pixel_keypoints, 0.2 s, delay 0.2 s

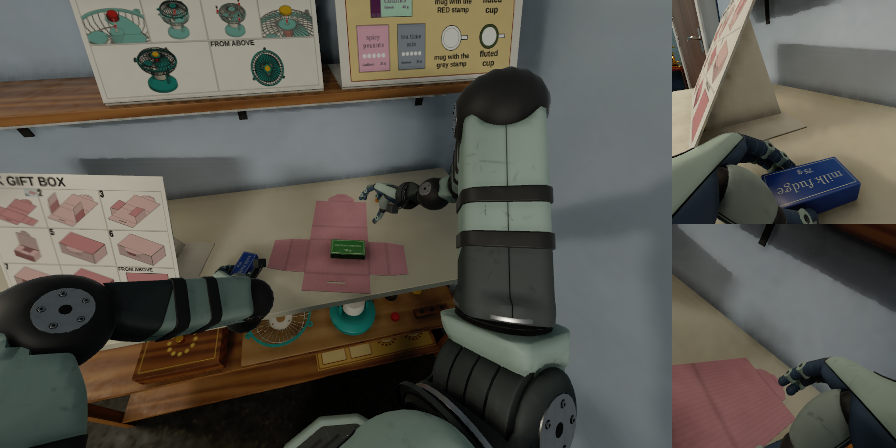R 94 -45 704, -42 56 71, -35 -82 45, 68, tips 13 -1 104, 20 79 106, 5 80 106, -9 33 56. L -248 125 646, 9 -7 99, 98 17 -8, 38, tips 13 -13 105, 20 -63 106, 6 -64 106, -9 -34 55. Base. Head -34 46. Camera 1346, 0 -70 -72

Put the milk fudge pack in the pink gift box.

R553417528546477545530448533t500500500i500500500m500500500r500500500 L378592503411573503397569502t501480496i499510497m499508497r500500497 B500500500
